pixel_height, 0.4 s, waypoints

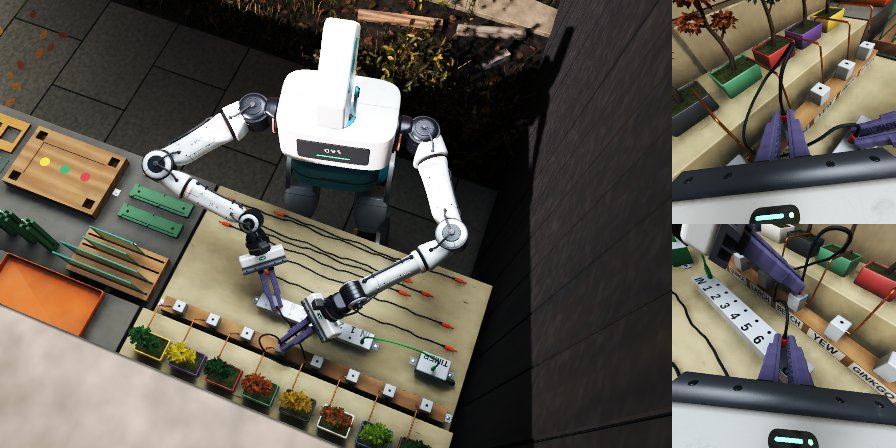R -148 1734 485, 26 57 -78, -95 0 -32, 11. L -118 1701 363, -73 57 -39, -47 0 88, 11. Base. Camera 1793, 1 92 39, 100 -2 0

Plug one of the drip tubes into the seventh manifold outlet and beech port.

R275303061499500500515 L284342094500500500515 B500500500
